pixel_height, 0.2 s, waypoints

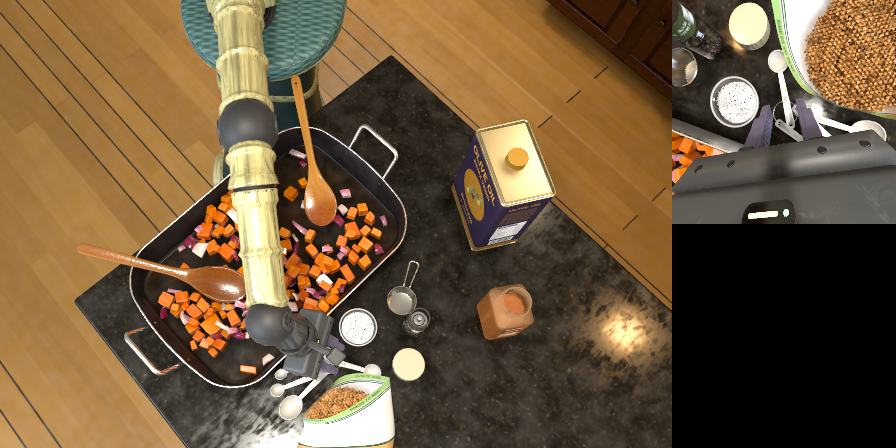R 5 1198 182, 46 88 -12, -27 1 -96, 34. Camera 1239, 1 94 35, 100 -1 0

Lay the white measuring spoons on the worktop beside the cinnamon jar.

R335357040500500500485
